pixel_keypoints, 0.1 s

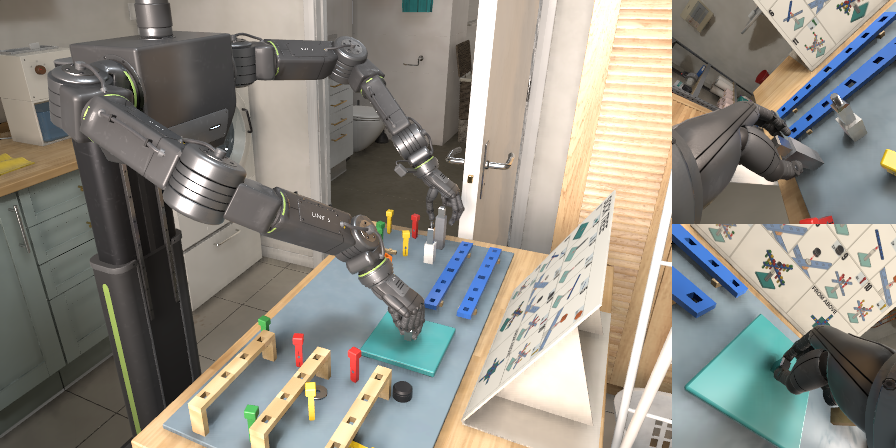R 127 197 981, 2 91 42, 90 17 -41, 0, tips 13 37 102, 13 57 107, 5 37 55, -8 33 50, -18 33 45. L 260 -16 1303, 1 90 43, -89 -18 41, 36, tips 13 -15 104, 20 -64 105, 5 -63 105, -8 -34 56, -18 -33 50. Base. Camera 1476, -2 -90 -43

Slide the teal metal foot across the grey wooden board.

R559568509552649509562653509t504524485i510454471m500500499r500501498l500501499 L607419500591485501616492499t500501500i500500500m500500500r500500500l500500499 B500500500
